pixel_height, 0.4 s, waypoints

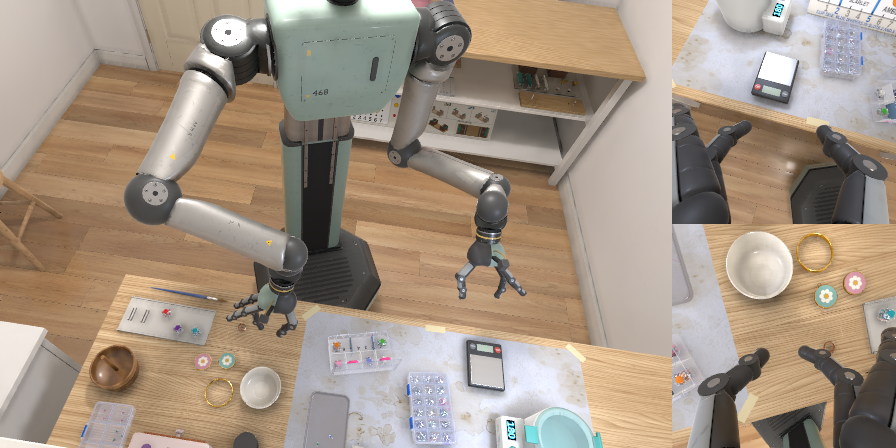R -95 1071 421, -19 92 -33, -95 -9 29, 33, tips 0 -26 145, 23 102 130, 0 24 147, -23 102 129. L 444 1011 507, 3 80 -60, -100 0 -6, 75, tips 0 48 145, 23 -102 130, 0 -45 146, -23 -102 130. Base. Camera 1159, 5 82 57, 100 -7 0

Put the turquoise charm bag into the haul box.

R210320094501531501499t500500500i500500500m500500500r500500500 L479292148500500500499t500499500i500498499m500500500r500498499 B500500500
